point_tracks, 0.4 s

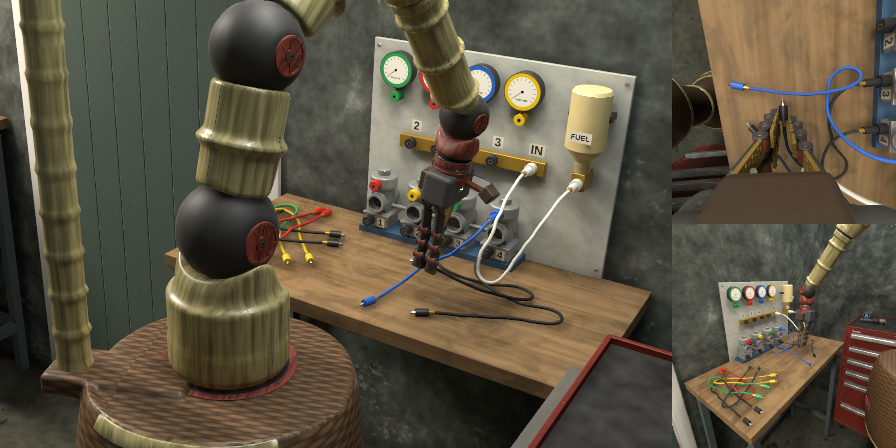R 168 62 1561, -16 87 47, 58 -30 76, 13. Base. Camera 746, 3 -92 -39
0: (442.8, 198.4, 1.505)
1: (423.8, 260.4, 1.549)
2: (433.0, 254.2, 1.574)
base: (0.000, 0.000, 0.000)

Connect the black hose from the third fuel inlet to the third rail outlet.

0: (454.5, 155.5, 1.503)
1: (439.0, 215.3, 1.562)
2: (449.0, 214.2, 1.568)
